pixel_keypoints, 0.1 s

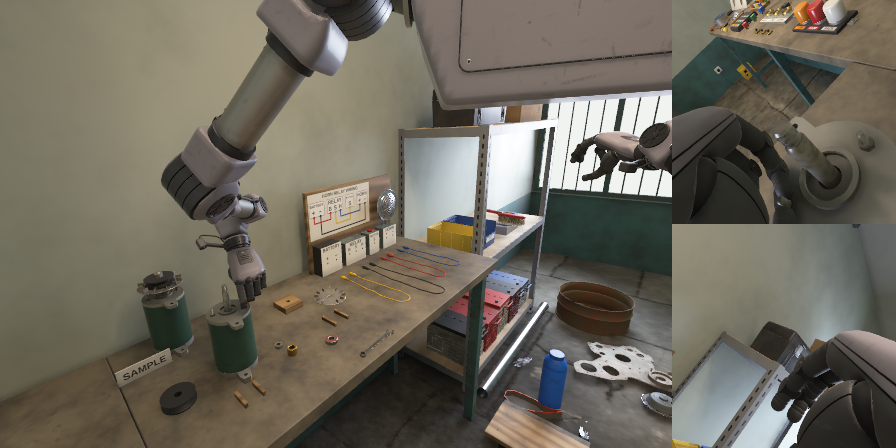R 599 -137 787, -3 41 91, -10 -91 40, 36, tips 15 22 124, 23 73 126, 5 73 125, -11 40 66, -27 38 59. L -222 198 793, 6 96 29, -49 -22 84, 0, tips 15 -35 108, 22 -56 109, 5 -44 66, -12 -41 59, -27 -39 54. Base. Camera 556, -6 -96 -29

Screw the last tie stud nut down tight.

R785366500750431498738398502t500500500i500500500r500500499l500500500 L402552502405617500413621505t500502500i500498500m500500500r500500500l500500500 B500500500
